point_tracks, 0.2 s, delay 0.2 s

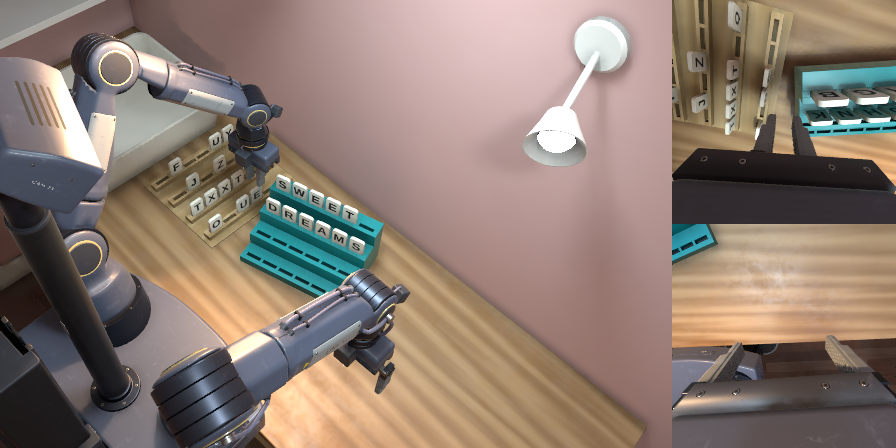R 31 243 1146, -6 60 80, 75 56 -36, 110. L -187 -108 1530, -6 60 80, 80 51 -32, 21. Base. Camera 1342, 6 -59 -80
0: (359.4, 330.7, 1.050)
1: (325.1, 339.3, 1.169)
2: (381.7, 387.2, 1.123)
10: (252.2, 140.3, 1.434)
11: (261.2, 180.8, 1.523)
12: (247.7, 172.2, 1.536)
base: (0.000, 0.000, 0.000)

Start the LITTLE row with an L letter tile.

0: (359.1, 330.5, 1.050)
1: (325.0, 339.2, 1.169)
2: (381.5, 387.1, 1.122)
10: (237.3, 153.7, 1.502)
11: (246.0, 192.0, 1.591)
12: (234.6, 182.5, 1.606)
